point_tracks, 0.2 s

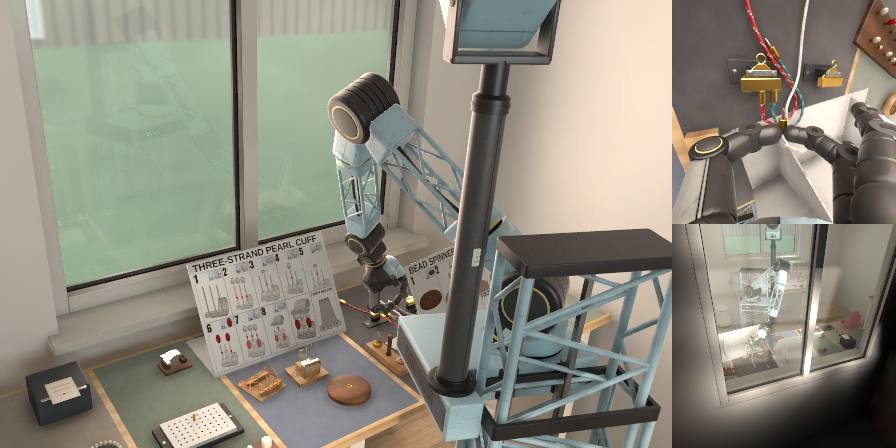R 171 233 1877, 34 72 60, 74 -60 30, 2, tips 0 -15 159, 30 95 176, 0 10 161, -30 95 176. Camera 1054, 4 -91 -40
0: (381.8, 275.3, 1.805)
1: (391.3, 305.8, 1.873)
2: (396.8, 300.9, 1.880)
3: (0.000, -0.015, 0.159)
4: (0.030, 0.095, 0.176)
5: (0.000, 0.010, 0.161)
6: (-0.030, 0.095, 0.176)

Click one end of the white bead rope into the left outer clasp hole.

0: (369.1, 289.7, 1.788)
1: (381.7, 317.7, 1.860)
2: (386.5, 313.0, 1.865)
3: (0.000, 0.000, 0.148)
5: (0.000, -0.014, 0.145)
